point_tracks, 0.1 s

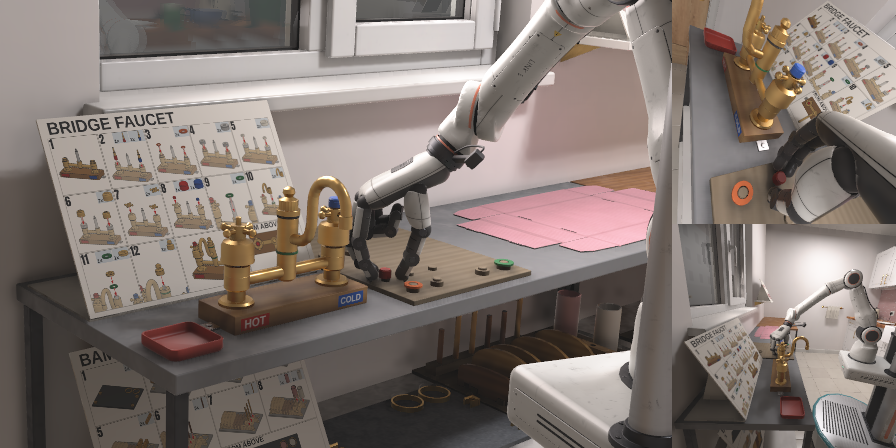R 82 70 1788, -5 97 25, -100 -6 5, 26, tips 22 43 176, 33 90 178, 9 90 177, -14 58 92, -30 56 83. Base. Camera 559, 4 -96 -26
0: (390.5, 193.9, 1.758)
1: (400.4, 267.9, 1.787)
2: (371.8, 266.1, 1.789)
3: (0.022, 0.043, 0.176)
4: (0.033, 0.090, 0.178)
5: (0.009, 0.090, 0.177)
6: (-0.014, 0.058, 0.092)
7: (-0.030, 0.056, 0.083)
base: (0.000, 0.000, 0.000)

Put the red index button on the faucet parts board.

0: (390.6, 193.0, 1.757)
1: (401.7, 267.1, 1.787)
2: (370.5, 265.2, 1.789)
3: (0.022, 0.040, 0.176)
4: (0.033, 0.092, 0.178)
5: (0.009, 0.092, 0.177)
6: (-0.014, 0.058, 0.093)
7: (-0.030, 0.056, 0.084)
